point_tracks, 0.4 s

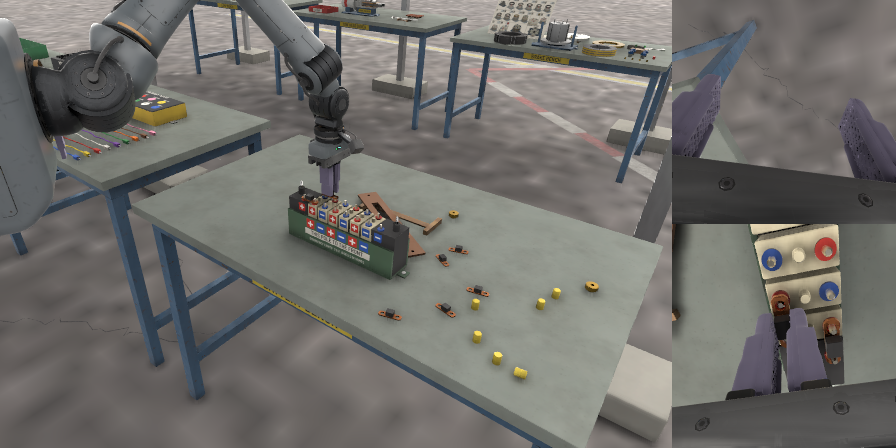R -14 -85 1146, 0 86 52, -62 41 -67, 12. L -771 -177 1269, -1 85 52, -91 21 -35, 94. Base. Camera 660, 1 -85 -52
0: (328.6, 139.1, 1.084)
1: (333.3, 184.8, 1.156)
2: (324.8, 189.6, 1.135)
10: (25.0, 110.5, 1.206)
11: (15.1, 158.7, 1.249)
12: (64.2, 151.9, 1.289)
base: (0.000, 0.000, 0.000)

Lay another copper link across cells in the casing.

0: (329.0, 142.0, 1.087)
1: (334.8, 186.6, 1.163)
2: (323.7, 192.9, 1.135)
10: (25.0, 110.6, 1.206)
11: (15.1, 158.9, 1.249)
12: (64.2, 152.0, 1.288)
